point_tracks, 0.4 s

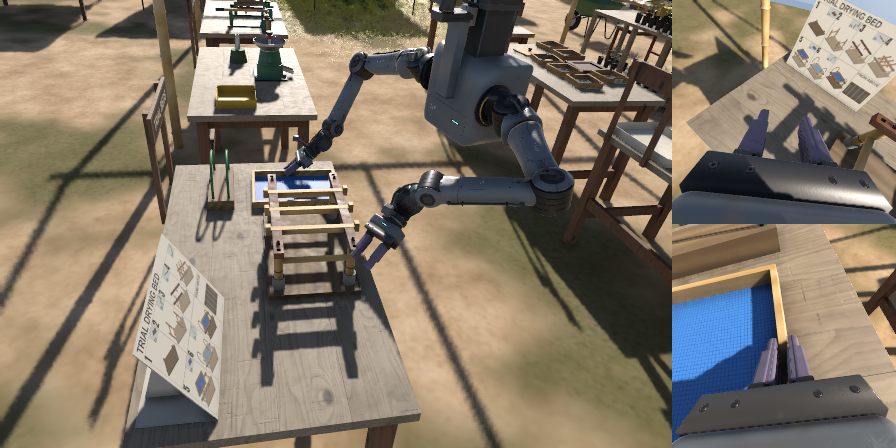R -218 -237 2134, -77 58 27, -15 -57 81, 15. L 71 94 1274, -63 77 -13, -68 -46 58, 42. Base. Camera 1079, 6 -81 -58
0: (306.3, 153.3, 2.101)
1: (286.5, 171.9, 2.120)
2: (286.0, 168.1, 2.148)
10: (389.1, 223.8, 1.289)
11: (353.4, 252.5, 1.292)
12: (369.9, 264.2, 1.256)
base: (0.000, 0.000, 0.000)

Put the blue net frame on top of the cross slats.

0: (306.6, 143.1, 2.081)
1: (286.3, 161.4, 2.100)
2: (286.3, 159.8, 2.118)
10: (389.1, 223.8, 1.290)
11: (353.4, 252.5, 1.292)
12: (369.9, 264.2, 1.256)
